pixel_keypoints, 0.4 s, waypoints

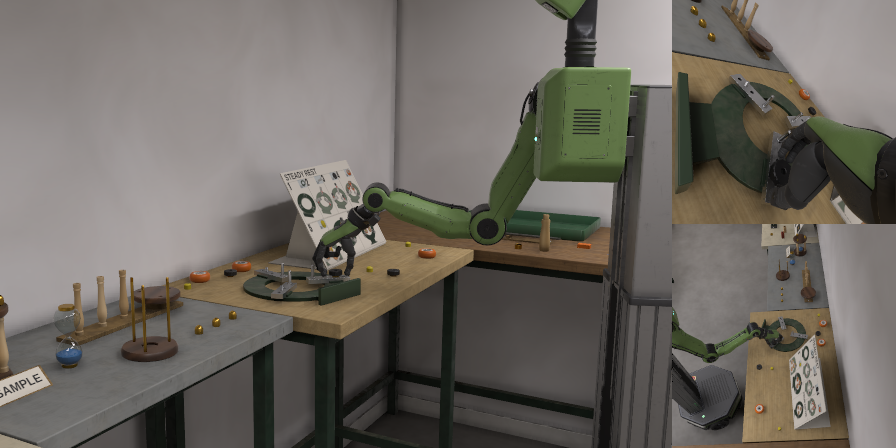R -1 121 2066, 1 96 29, -100 -2 7, 44, tips 15 17 124, 24 76 125, 6 77 125, -10 40 66. Base. Camera 537, 1 -98 -18

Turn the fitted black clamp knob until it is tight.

R498502500509568500488568500t500505500i500494500m500494500r500500500 B500500500
